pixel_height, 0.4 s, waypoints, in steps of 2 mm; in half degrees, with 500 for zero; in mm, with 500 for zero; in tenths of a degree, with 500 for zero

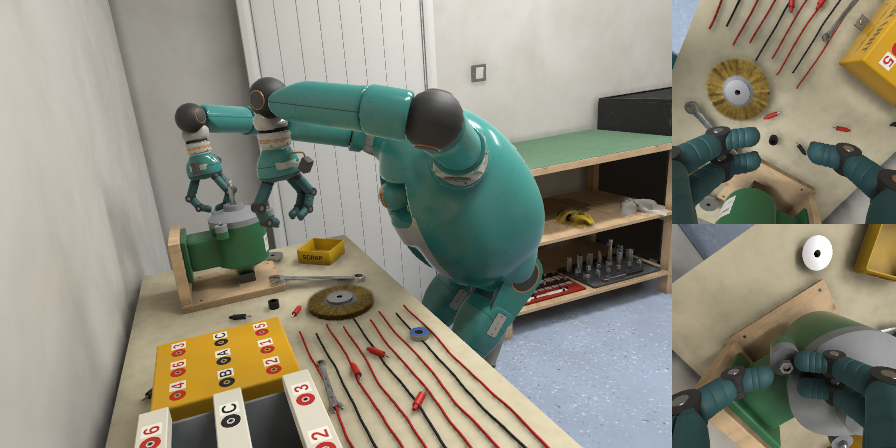R -340 296 1183, 8 99 -7, 98 -10 -19, 17, tips 0 -17 129, 12 16 131, -12 18 129. L -126 263 897, -1 100 0, -68 0 -74, 38, tips 0 28 129, 12 -27 130, -12 -27 130. Base. Camera 1282, -3 29 96, 99 12 0

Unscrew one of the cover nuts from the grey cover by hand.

R214211492508575499502t500500500i500500500m500505505 L286223509500501500501t500500500i500500500m500500500 B499500500
